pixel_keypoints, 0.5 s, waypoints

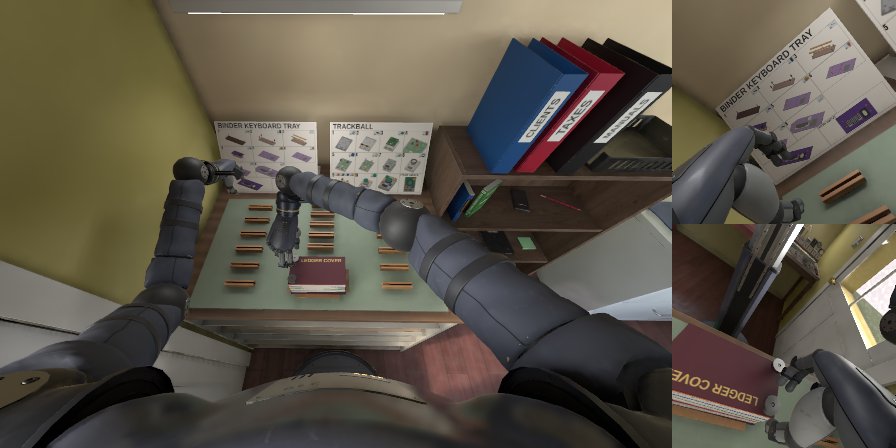R -126 90 663, -1 58 81, -23 79 -57, 41, tips 15 19 124, 24 75 125, 6 75 125, -10 40 66, -21 39 60. L -338 -136 769, 0 43 90, -1 90 -43, 48, tips 15 -15 124, 24 -78 126, 6 -78 126, -10 -40 66, -21 -39 59. Base. Head 0 54. Camera 716, 0 -58 -81

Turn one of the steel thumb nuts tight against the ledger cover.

R450510505461529508453559500t500499500i500500500m500500501r500500500l500500500 L385404500399454497403426503t500500500i500500500m500500500r500500500l500501499 B500500500
